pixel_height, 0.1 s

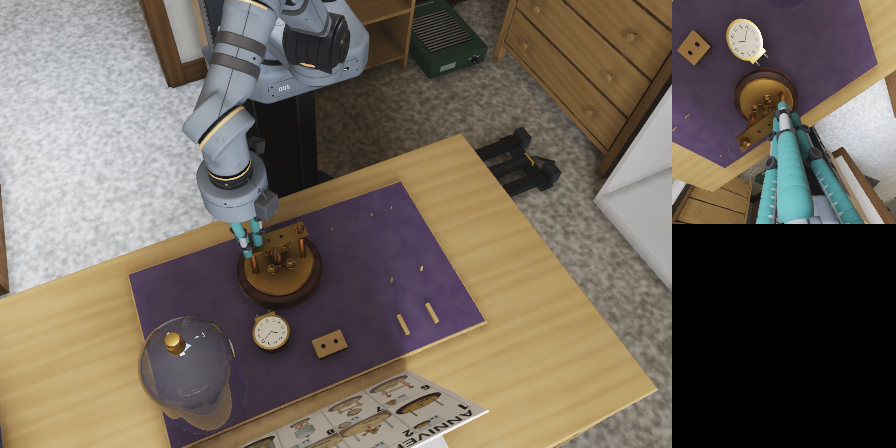R -148 830 499, 0 100 0, -89 0 -45, 16. Base. Camera 975, 0 84 54, 100 0 0

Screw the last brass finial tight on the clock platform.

R248242144500552500484
